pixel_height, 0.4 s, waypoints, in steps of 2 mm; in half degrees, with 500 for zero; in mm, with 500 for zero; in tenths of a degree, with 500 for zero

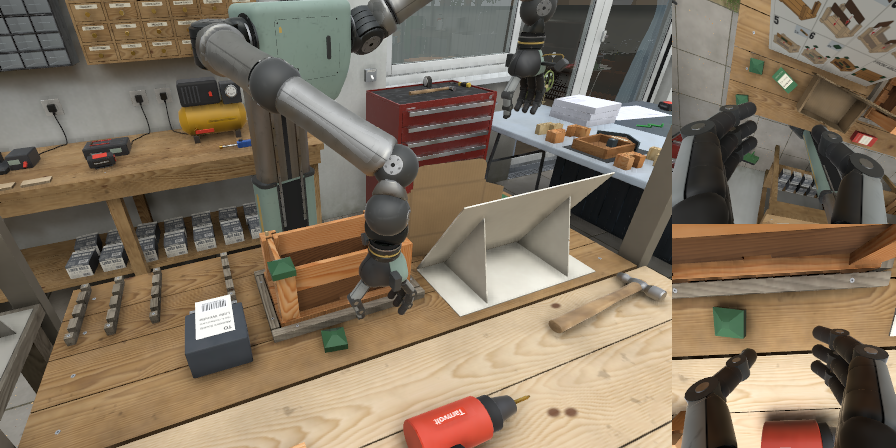R 68 545 579, -3 99 10, 93 -1 37, 64, tips 0 -41 145, 23 41 147, 0 41 147, -23 40 147. L 470 268 1014, 0 100 0, -82 0 -58, 64, tips 0 42 145, 23 -40 147, 0 -40 147, -23 -40 147. Base. Camera 1498, -2 51 86, 100 4 0

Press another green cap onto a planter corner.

R333316476500522500501t500500500i500500500m500500500 L516108615t500500500i500500500m500500500r500500500 B500500500
